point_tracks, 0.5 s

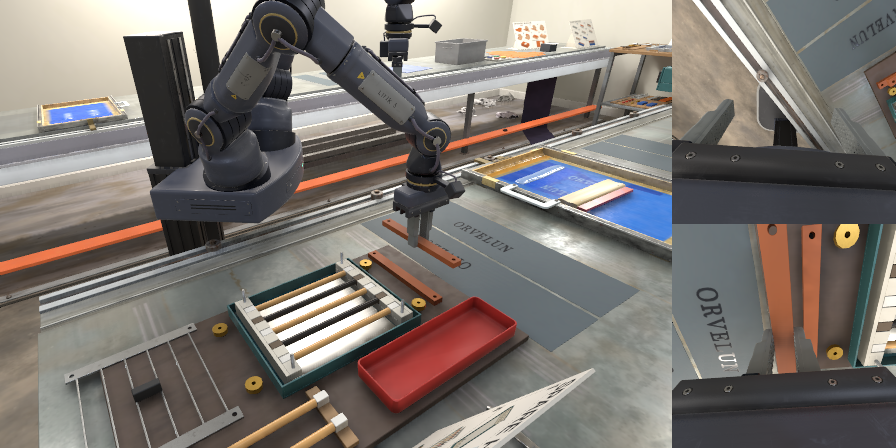R 172 30 871, 2 88 48, -83 28 -48, 21. L 156 -350 1075, 3 88 48, -13 48 -87, 110. Base. Camera 544, -3 -88 -48
0: (422.0, 184.4, 0.813)
1: (424.6, 234.4, 0.881)
2: (410.1, 240.3, 0.861)
10: (397.6, 36.5, 1.018)
11: (395.4, 92.6, 1.019)
12: (395.7, 82.6, 1.132)
base: (0.000, 0.000, 0.000)

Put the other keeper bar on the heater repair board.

0: (421.3, 213.5, 0.847)
1: (420.7, 261.0, 0.910)
2: (413.9, 264.1, 0.900)
10: (397.6, 36.6, 1.018)
11: (395.4, 92.6, 1.019)
12: (395.7, 82.7, 1.132)
